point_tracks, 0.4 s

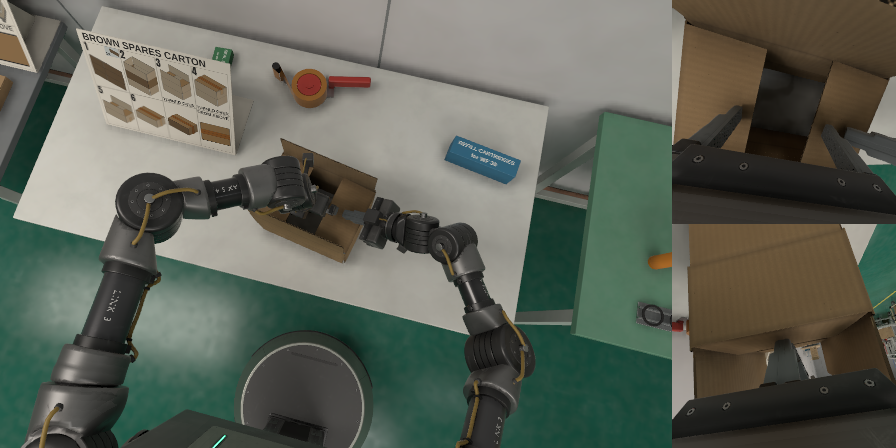R 32 -22 1094, -75 -21 62, -41 89 -19, 0. L -58 -57 1103, 13 2 99, 91 39 -13, 110. Base. Camera 1271, 0 -22 -98
0: (387.5, 224.4, 1.019)
1: (349.3, 210.6, 1.096)
2: (346.0, 217.8, 1.092)
10: (301.9, 196.3, 0.984)
11: (335.6, 210.2, 1.094)
12: (288.7, 190.6, 1.112)
base: (0.000, 0.000, 0.000)

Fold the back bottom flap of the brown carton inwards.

0: (410.2, 224.8, 0.980)
1: (371.3, 204.3, 1.059)
2: (362.7, 224.0, 1.049)
10: (304.6, 197.7, 0.988)
11: (335.8, 210.9, 1.101)
12: (289.0, 190.7, 1.113)
